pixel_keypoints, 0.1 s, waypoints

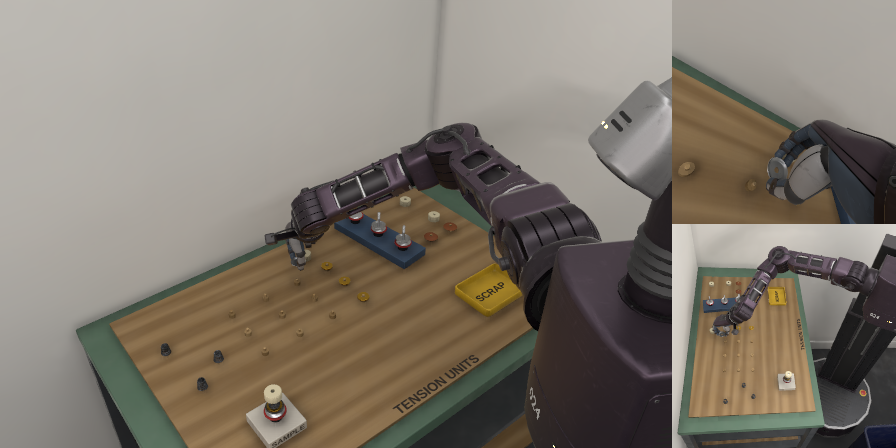R -76 71 1243, 2 81 58, -29 -55 78, 23, tips 13 21 104, 20 56 105, 5 55 105, -8 33 49, -18 33 45. Base. Camera 837, -2 -81 -58

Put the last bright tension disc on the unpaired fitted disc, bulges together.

R465446521470526525466514515t501511497i499494498m501495499r500501499l500501499 B500500500
